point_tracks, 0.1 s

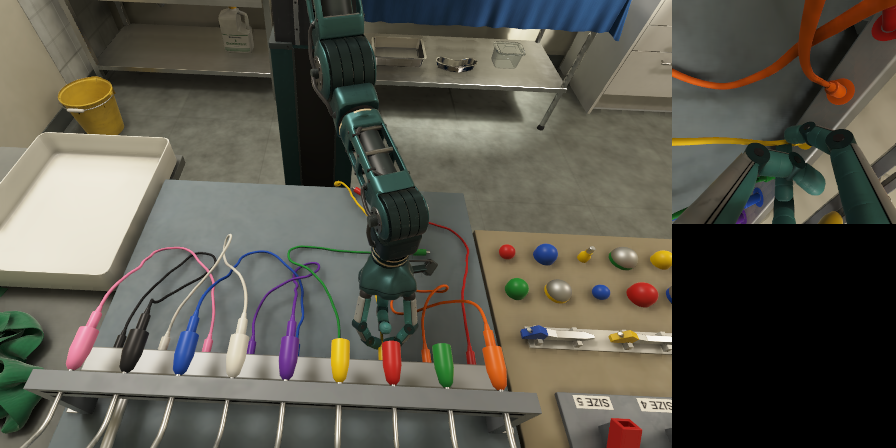R 77 197 638, -5 97 22, -1 22 -98, 16, tips 0 29 106, 8 5 147, -9 5 147. Base. Camera 1526, 3 -61 -79
0: (386.3, 272.8, 0.611)
1: (379.8, 334.9, 0.655)
2: (382.1, 346.1, 0.620)
3: (0.000, 0.029, 0.106)
4: (0.008, 0.005, 0.147)
5: (-0.009, 0.005, 0.147)
base: (0.000, 0.000, 0.000)

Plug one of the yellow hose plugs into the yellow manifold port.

0: (386.3, 273.4, 0.610)
1: (379.4, 333.8, 0.660)
2: (382.6, 349.5, 0.611)
4: (0.019, 0.011, 0.145)
5: (-0.020, 0.011, 0.145)
